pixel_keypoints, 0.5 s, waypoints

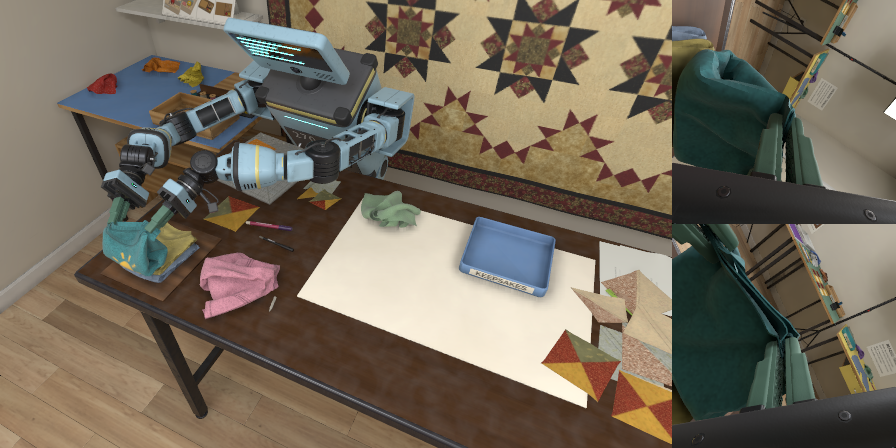R -559 -7 1110, -3 85 -52, -37 -50 -79, 5. L -458 12 1090, -56 77 -30, -2 -37 -93, 6. Base. Camera 900, -1 -74 -68

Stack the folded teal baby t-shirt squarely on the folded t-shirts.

R313439561309499575300492570 L363452562335505570342510575 B500500500
